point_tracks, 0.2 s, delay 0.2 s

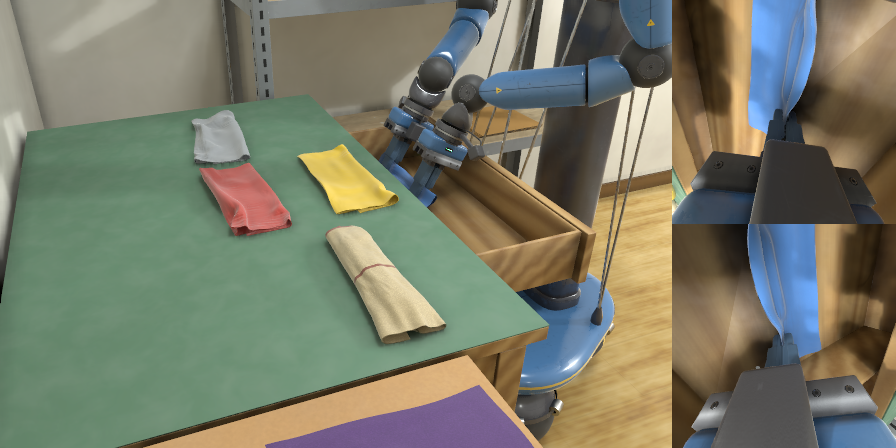R 123 -138 1431, -43 85 31, -83 -24 -50, 3. L 174 -70 1311, -42 85 31, 84 24 49, 6. Base. Camera 1312, -2 -86 -50
0: (412.7, 116.0, 1.395)
1: (392.3, 164.6, 1.437)
2: (384.3, 161.6, 1.426)
10: (444.9, 138.8, 1.274)
11: (422.5, 191.4, 1.318)
12: (412.8, 188.1, 1.305)
base: (0.000, 0.000, 0.000)

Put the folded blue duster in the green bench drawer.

0: (412.7, 115.6, 1.394)
1: (394.1, 164.8, 1.439)
2: (382.6, 160.7, 1.423)
10: (444.8, 138.7, 1.274)
11: (423.3, 191.6, 1.319)
12: (411.8, 187.7, 1.304)
